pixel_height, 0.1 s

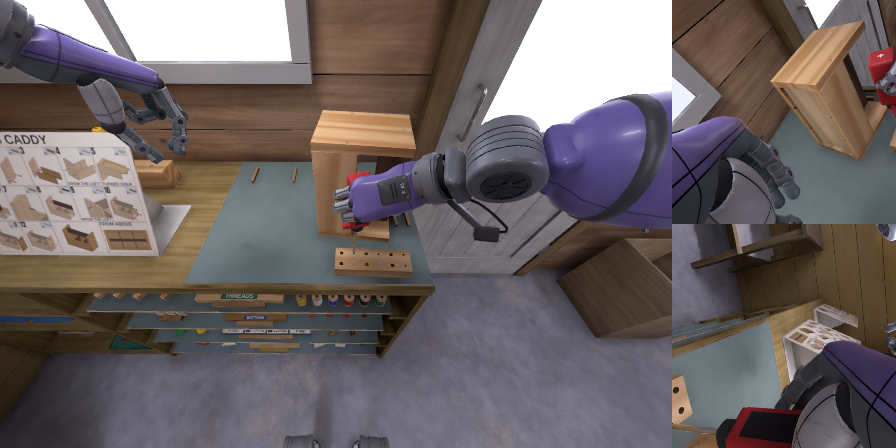R 46 293 292, -17 75 64, -96 2 -28, 36, tips 15 21 124, 20 71 125, 4 72 125, -14 72 122. L -243 169 289, 0 100 0, -58 0 -81, 14, tips 15 -32 125, 24 -61 125, 7 -62 125, -10 -40 66. Base. Head 1 49. Camera 503, 0 75 66, 100 0 0

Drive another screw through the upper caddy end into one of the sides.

R361204221500500500485t502538486i500478494m500488497r500494499 L164147334500500500499t500500499i500500500m500500500r500501500
